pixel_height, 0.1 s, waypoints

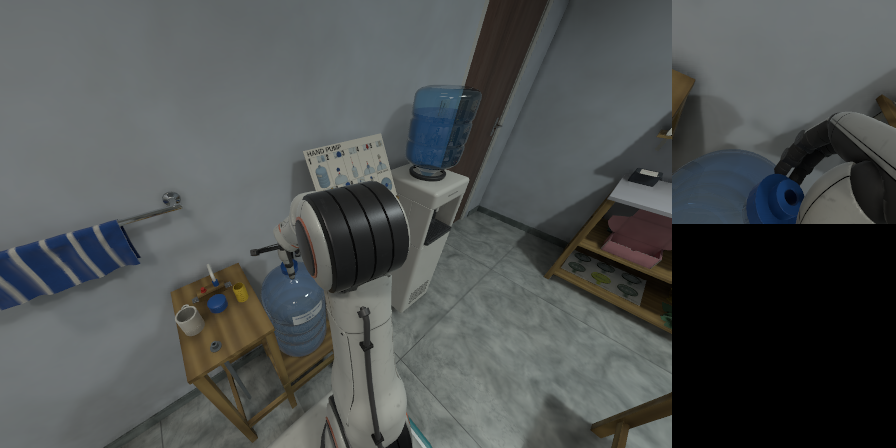R -180 653 608, 1 100 -1, -30 1 95, 76, tips 21 18 176, 34 115 178, 9 115 178, -14 57 94, -30 55 85. Base. Camera 698, 0 60 80, 100 0 0

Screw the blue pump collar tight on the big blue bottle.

R289264045500494500501t500500500i500500500m500500500r500500499l500500499 B500500500
